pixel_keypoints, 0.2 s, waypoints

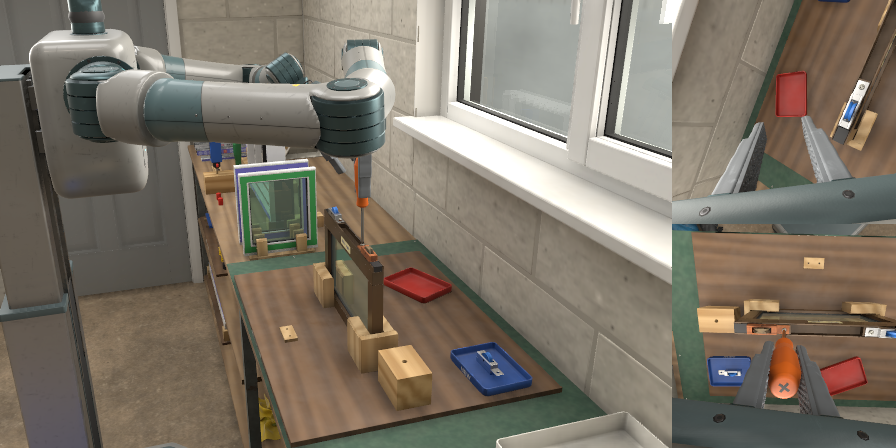R 54 -71 1328, 2 94 35, -16 -34 93, 27. L 26 -150 1582, 56 78 29, -60 62 -51, 46. Base. Camera 782, -1 -93 -36

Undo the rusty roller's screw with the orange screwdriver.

R525361500532451507519445494 L482346500 B500500500
